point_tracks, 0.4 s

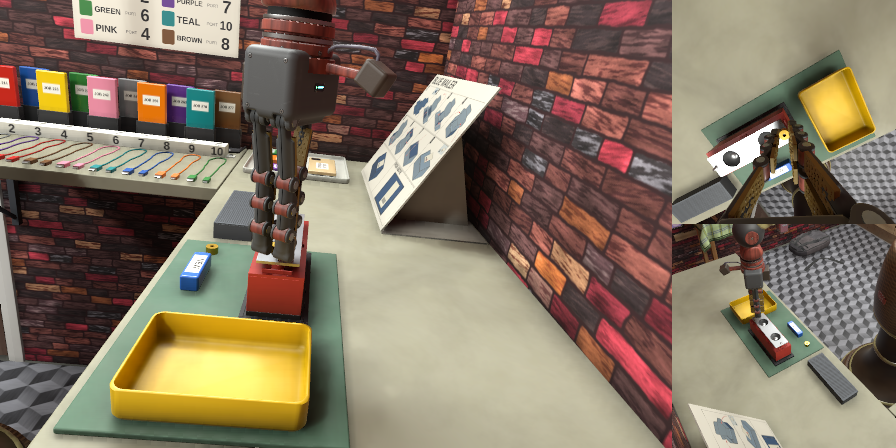R -57 11 470, -12 93 35, -42 27 -86, 13. Camera 286, 12 -93 -35
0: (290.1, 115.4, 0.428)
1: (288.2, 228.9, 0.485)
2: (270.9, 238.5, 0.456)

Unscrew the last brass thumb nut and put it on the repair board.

0: (275.9, 92.6, 0.420)
1: (275.4, 212.4, 0.472)
2: (257.8, 218.0, 0.452)
